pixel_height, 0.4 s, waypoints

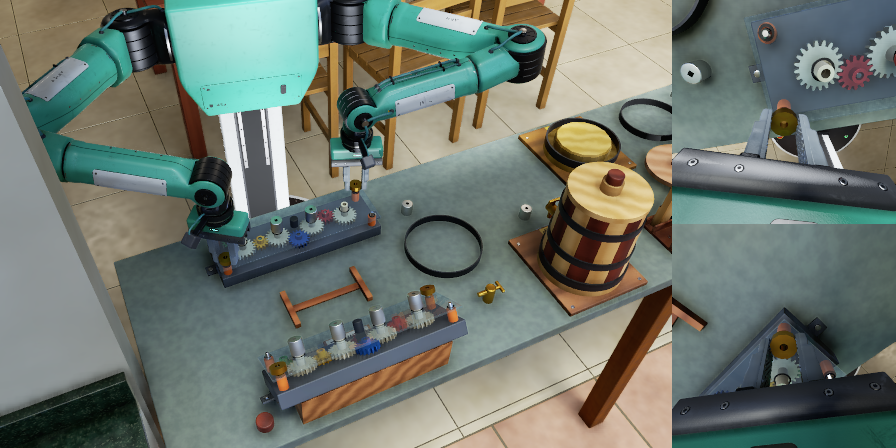R -232 1014 859, 0 100 0, -98 0 21, 27. L 38 1014 1075, 0 100 0, -100 0 -6, 27. Base. Camera 1092, 0 73 68, 100 1 0

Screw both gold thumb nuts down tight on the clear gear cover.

R224256078500598500474 L355183078500593500494 B500500500
